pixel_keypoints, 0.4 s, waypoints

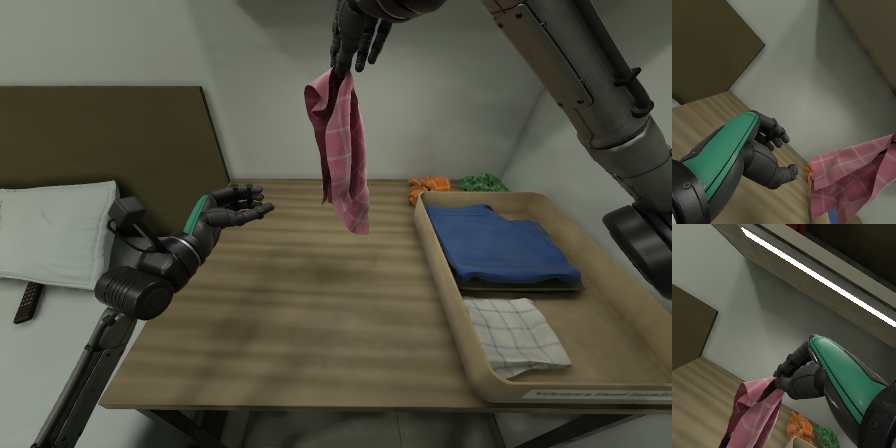R 7 -223 360, -23 31 92, -8 -95 30, 0, tips 14 39 125, 22 48 125, 6 48 126, -13 47 122, -27 49 110. L -134 -42 465, 84 -28 46, 53 56 -63, 36, tips 15 -22 124, 21 -72 125, 4 -72 125, -13 -73 122, -27 -75 109. Base. Head 0 32. Camera 1284, 0 -76 -65

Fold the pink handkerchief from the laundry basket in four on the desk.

R519112512498261514499240517t506540478i496478489m499489493r500500500l500500500 L368496492444470511431450499t500500500i500501500m500501500r500500500l500500500 B500500500
